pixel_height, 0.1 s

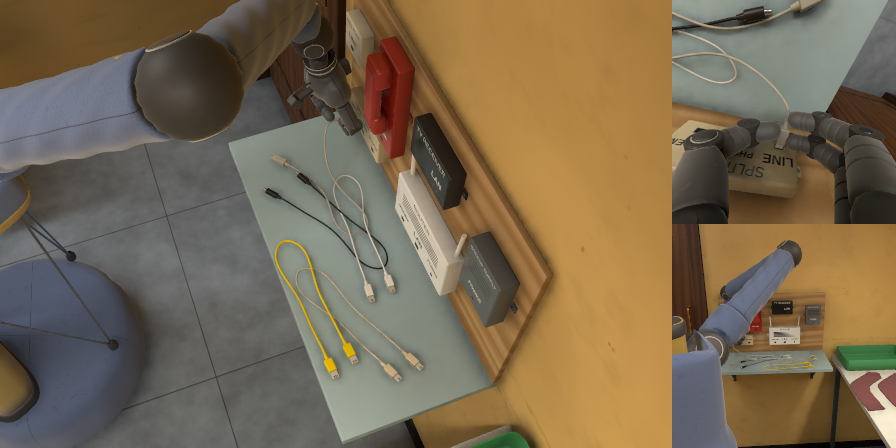R 9 1167 983, 19 97 12, -54 0 84, 6, tips 0 -15 159, 15 14 160, -15 13 161. Base. Camera 1238, 0 85 53, 100 0 0

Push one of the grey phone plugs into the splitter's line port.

R341117073500500500494t500504498i500497498m500495498 B500500500
